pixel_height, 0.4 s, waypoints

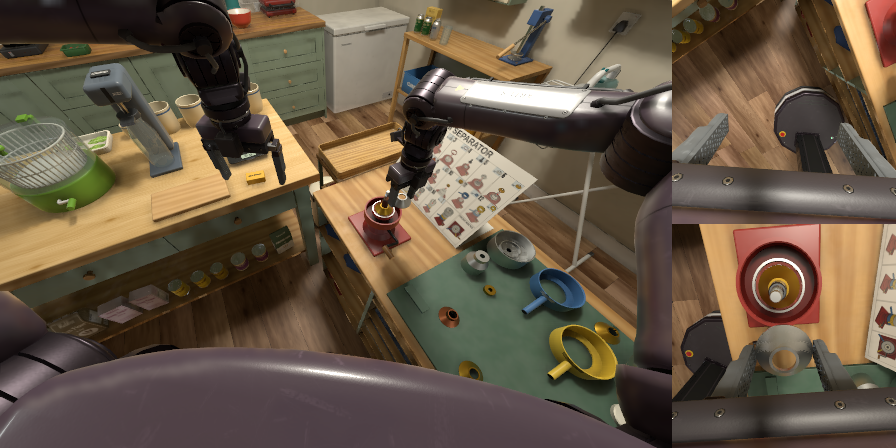R 185 471 431, 0 100 0, 88 0 47, 57. L -171 319 355, 0 100 0, 99 0 -12, 110. Base. Camera 692, 0 81 59, 100 0 0

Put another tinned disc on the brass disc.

R388184225501500500490 L252174373 B500500500
